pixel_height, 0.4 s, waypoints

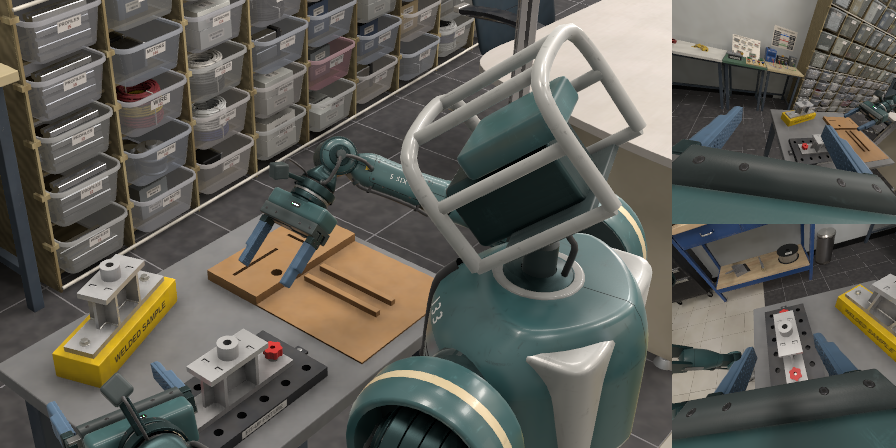R -109 914 1312, -51 62 -59, -76 0 66, 80. L -252 762 851, -51 18 84, 85 -3 52, 110. Base. Camera 1124, 0 54 84, 100 0 0

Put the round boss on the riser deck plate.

R267265213500500500500 L108393363 B500500500
